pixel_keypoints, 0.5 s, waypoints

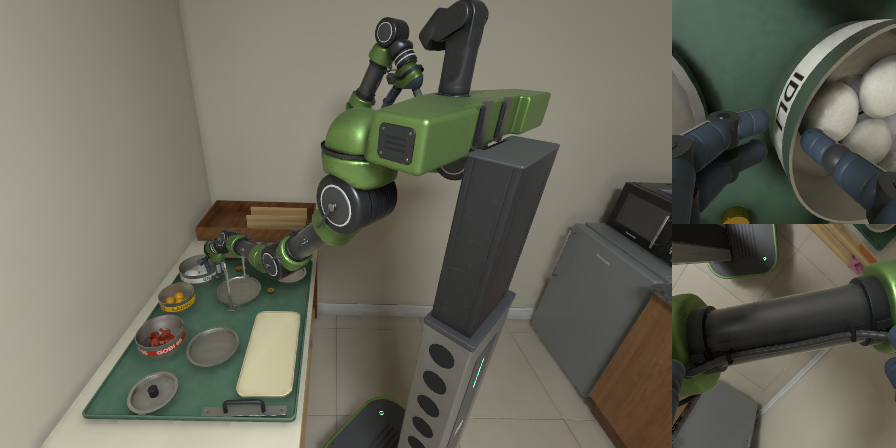R 202 -316 979, -3 88 48, -71 -35 61, 126, tips 0 -75 146, 12 74 147, -12 74 147. L -502 196 1323, -29 76 58, -82 -51 27, 20, tips 0 20 146, 12 -18 146, -12 -18 147. Base. Camera 1697, 3 -88 -48

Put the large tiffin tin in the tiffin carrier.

R571278500 L379539500374567499379573501t500492500i500507501m500508500 B500500500
